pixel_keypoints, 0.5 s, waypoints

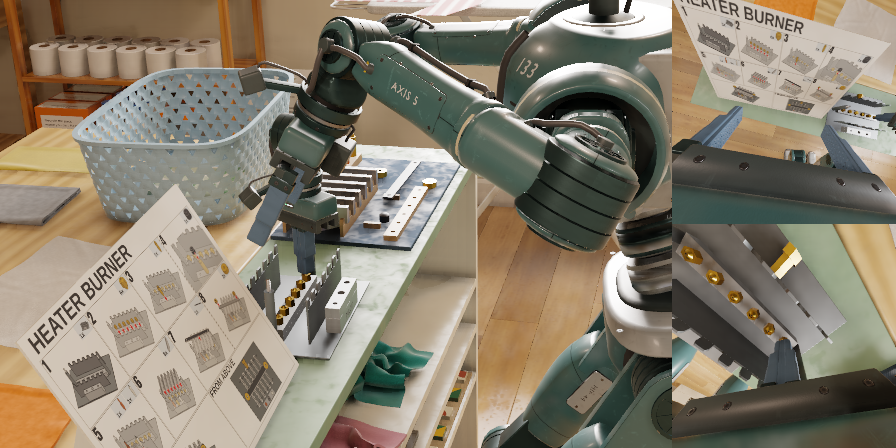R -46 62 1715, 6 92 40, -71 -25 67, 0. L -66 -14 1238, -41 79 46, 25 -39 88, 110. Base. Camera 792, -5 -92 -40

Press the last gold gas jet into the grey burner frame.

R464441498 L483345500
